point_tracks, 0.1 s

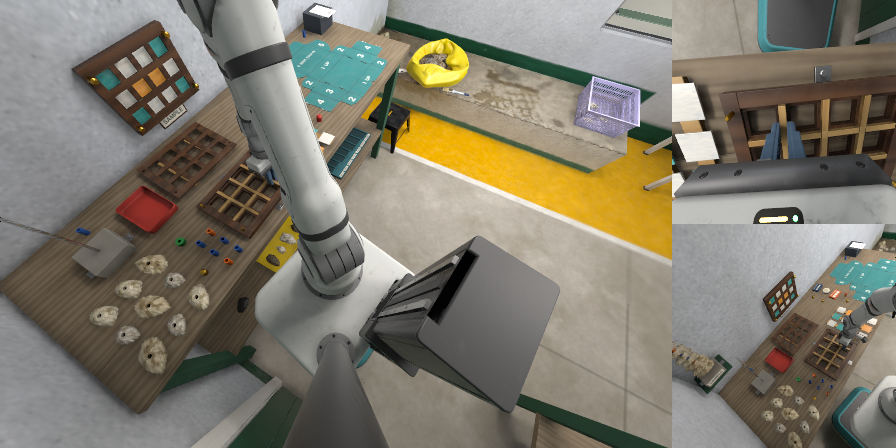R -219 -153 764, -5 49 87, -49 75 -44, 9. Base. Camera 1486, 0 -41 -91
0: (262.6, 151.3, 0.659)
1: (273.5, 175.5, 0.770)
2: (268.2, 181.1, 0.758)
base: (0.000, 0.000, 0.000)

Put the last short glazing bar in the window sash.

0: (260.8, 153.8, 0.657)
1: (272.6, 176.7, 0.769)
2: (269.1, 180.9, 0.762)
